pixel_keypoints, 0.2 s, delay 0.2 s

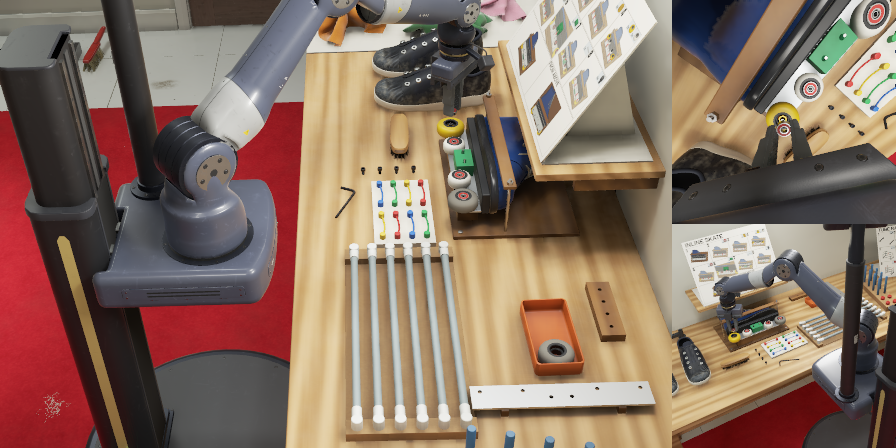R 240 -242 1908, 3 78 63, -57 53 -63, 20. Base. Camera 1144, -4 -77 -63

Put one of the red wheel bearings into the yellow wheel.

R617254506618326504611336507 B500500500
